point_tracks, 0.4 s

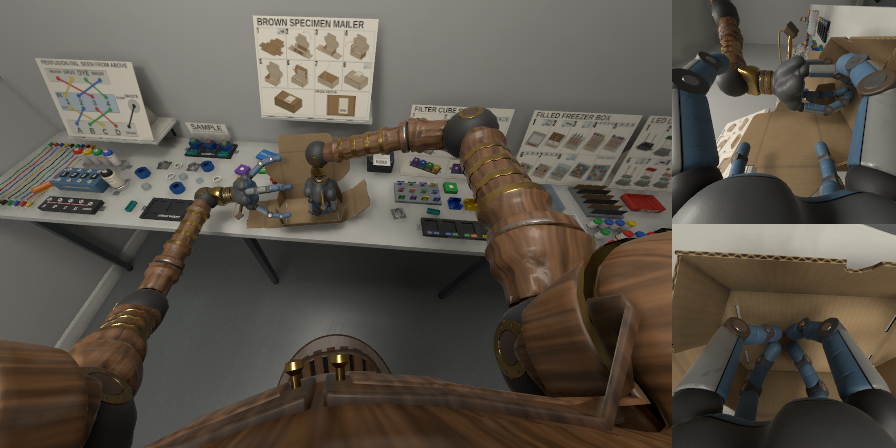R -57 -64 947, 0 56 83, -80 -50 34, 17, tips 0 -18 175, 19 0 175, 0 19 176, -19 0 176. L -198 -133 824, 99 -13 -2, 13 98 16, 185, tips 0 101 180, 103 0 179, 0 -104 179, -100 -2 180. Base. Head -8 56. Camera 763, 0 -56 -83
0: (319.8, 188.3, 0.848)
1: (324.9, 209.9, 0.941)
2: (318.1, 205.8, 0.953)
3: (0.000, -0.018, 0.175)
4: (0.019, 0.000, 0.175)
5: (0.000, 0.019, 0.176)
6: (-0.019, 0.000, 0.176)
10: (249.1, 191.2, 0.827)
11: (285.9, 214.2, 0.841)
12: (276.3, 158.2, 0.807)
13: (0.000, 0.101, 0.180)
14: (0.103, 0.000, 0.179)
15: (0.000, -0.104, 0.179)
16: (-0.100, -0.002, 0.180)
base: (0.000, 0.000, 0.000)
head: (-0.138, 0.969)

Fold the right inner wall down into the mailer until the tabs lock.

0: (320.2, 189.9, 0.854)
1: (326.3, 212.0, 0.945)
2: (317.4, 206.5, 0.961)
3: (0.000, -0.024, 0.179)
4: (0.024, 0.000, 0.178)
5: (0.000, 0.024, 0.178)
6: (-0.025, 0.000, 0.178)
10: (250.6, 192.0, 0.833)
11: (285.8, 213.0, 0.853)
12: (280.1, 165.0, 0.821)
13: (0.000, 0.090, 0.179)
14: (0.087, 0.000, 0.179)
15: (0.000, -0.086, 0.179)
16: (-0.087, 0.000, 0.179)
